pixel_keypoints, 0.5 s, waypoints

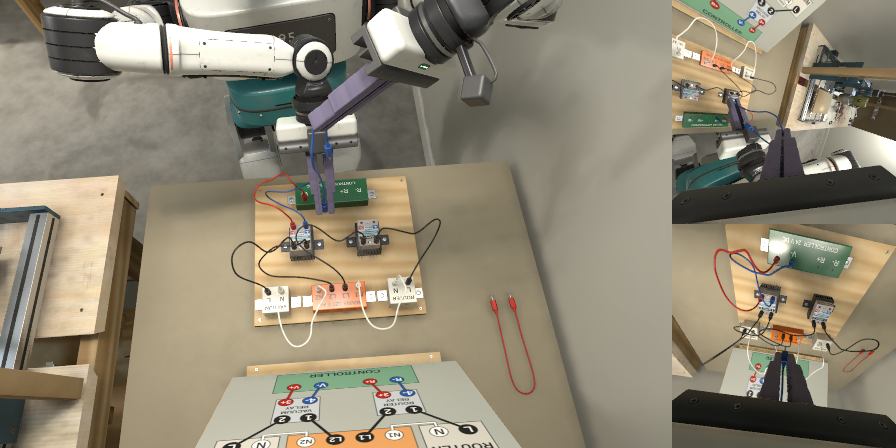R -21 -33 784, 8 84 54, 99 -11 3, 10. L -18 -137 559, -69 36 63, -63 14 -76, 2. Base. Camera 930, -2 -40 -91

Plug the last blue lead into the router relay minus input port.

R469384497469477498479475497 L534272493458347494473350499 B500500526
